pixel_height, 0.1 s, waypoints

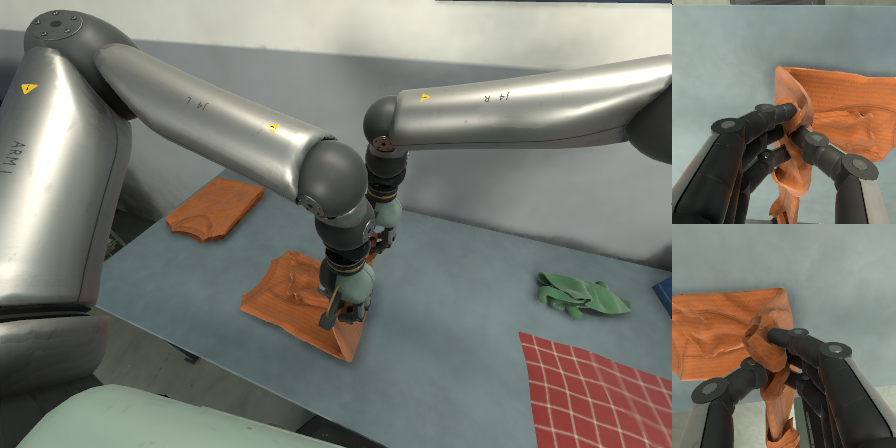R 96 444 379, 2 100 -1, 91 -3 -41, 3, tips 0 -14 144, 23 -5 143, 0 7 147, -23 1 145. L 21 443 213, 4 100 -2, -91 5 41, 4, tips 0 15 144, 23 2 144, 0 -6 147, -23 3 144. Base. Head 12 45. Camera 693, 0 71 71, 100 0 0

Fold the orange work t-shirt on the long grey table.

R382243249500496500497t500527485i500492496m500482491r500488494 L355309249500495500496t500473485i500508496m500519491r500511494 B503514505 E498499
